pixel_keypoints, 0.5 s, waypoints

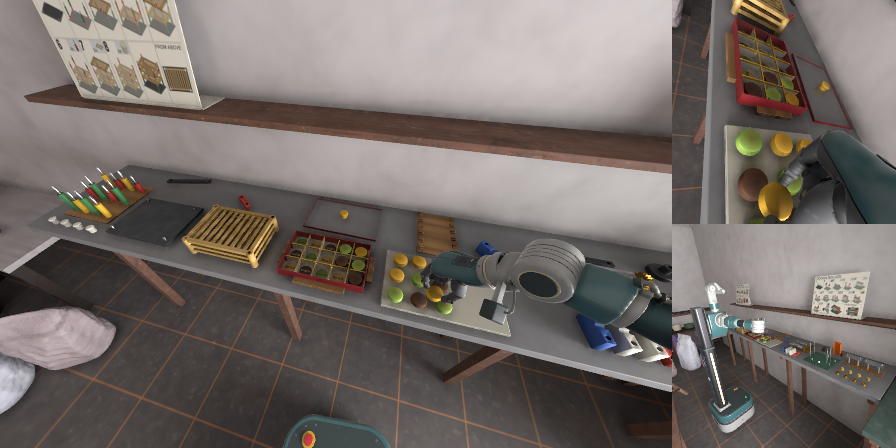R 229 154 517, 1 70 71, -65 -54 54, 17, tips 15 24 124, 15 69 125, 7 44 66, -10 40 59, -21 40 53. Base. Head 9 46. Camera 542, 0 -70 -72

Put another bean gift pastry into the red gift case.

R554529555549581555542572537t501505499i501494499m500501499r500500500l501500500 B500500500
